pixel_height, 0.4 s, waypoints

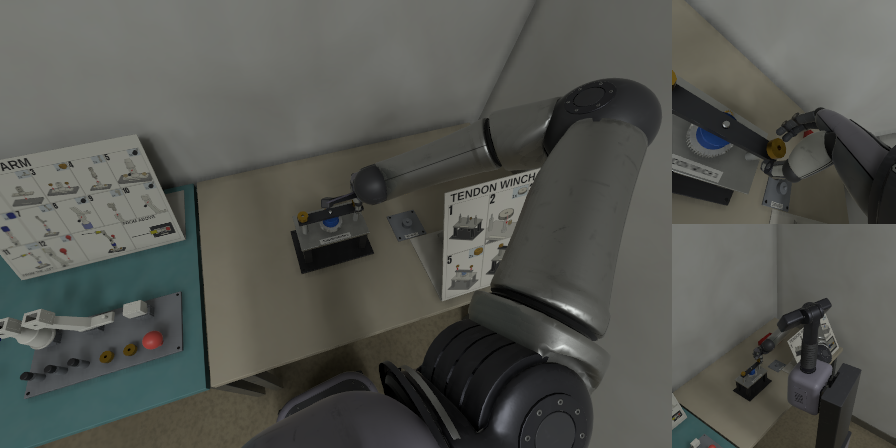R 50 571 430, 0 100 0, -2 0 100, 38, tips 13 14 104, 20 65 105, 5 65 105, -8 34 55. Base. Head -24 57. Camera 743, 0 84 54, 100 0 0

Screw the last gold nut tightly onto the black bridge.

R356200171500502500485t500510500i500491500m500491500r500500500 B500500500 E500499
